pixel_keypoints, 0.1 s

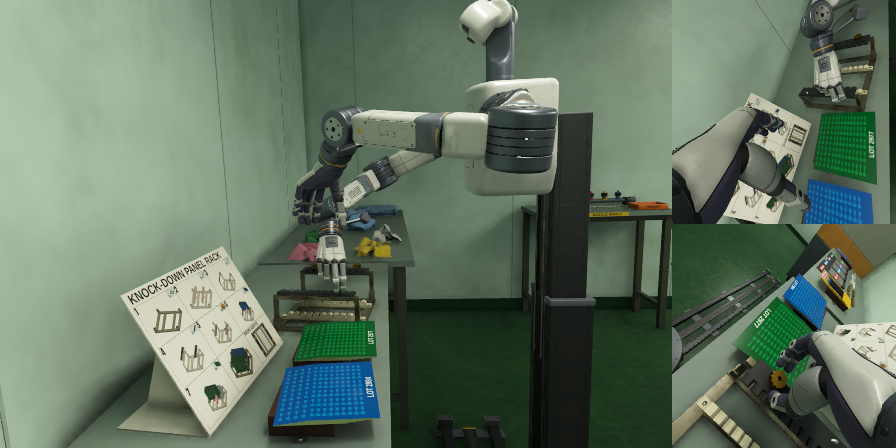R 8 169 1327, 5 98 17, 4 17 -98, 33, tips 15 22 124, 24 71 125, 7 71 125, -10 40 66, -22 39 59. L -20 -5 1037, 4 99 17, 57 11 -82, 96, tips 15 12 123, 21 -106 124, 4 -106 125, -13 -107 122, -28 -104 102. Base. Camera 1336, -5 -99 -16

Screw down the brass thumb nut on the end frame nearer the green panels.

R500527499498588494506594505t500500500i500499500m500500500l500500500 L487410500 B500500500
